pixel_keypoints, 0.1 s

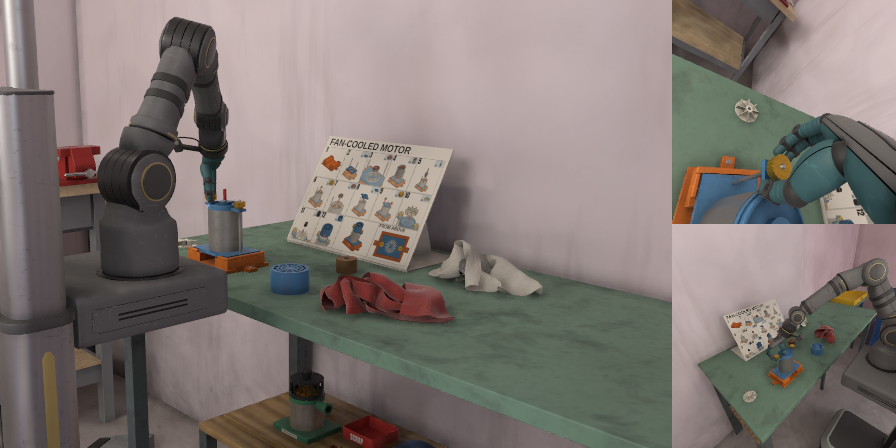R -292 -64 1879, 1 99 16, -12 -15 98, 28, tips 14 19 104, 20 60 105, 6 60 106. Base. Camera 463, 1 -98 -20

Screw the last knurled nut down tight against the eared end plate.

R373376499381455502369451499t499500500i500500500m500500500 B500500500
